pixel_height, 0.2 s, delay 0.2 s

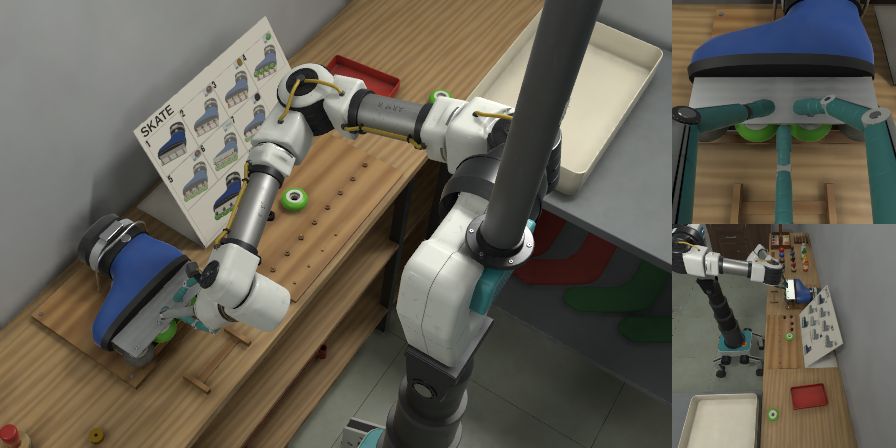R -241 1378 839, -58 72 39, 78 35 52, 21, tips 0 -17 200, 14 8 199, -15 8 200. Base. Camera 1487, 3 80 60, 100 -4 0

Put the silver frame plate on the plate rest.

R175310092500500500501t500500500i500500500m500500500 B500500500
